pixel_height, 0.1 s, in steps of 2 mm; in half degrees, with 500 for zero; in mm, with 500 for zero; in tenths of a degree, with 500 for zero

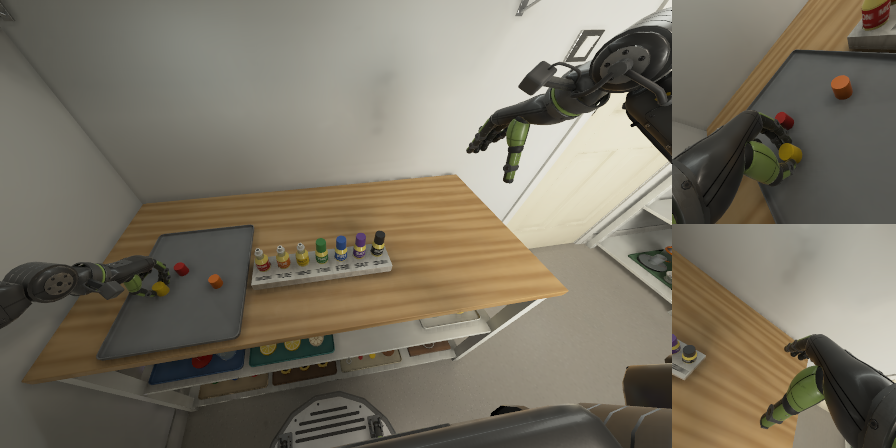R 319 239 420, 0 100 0, -15 0 99, 96, tips 15 -12 123, 21 106 124, 4 106 125, -13 107 122, -28 104 102. L -480 546 303, -1 100 0, -20 0 -98, 21, tips 16 -29 124, 24 -66 125, 6 -65 125, -10 -41 64, -21 -39 58. Base. Camera 1359, 0 71 70, 100 0 0

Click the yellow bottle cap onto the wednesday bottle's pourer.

R489160560t500500500 L156286407500500500485t501485495i499510497m499508496r500500497l501500497 B500500500
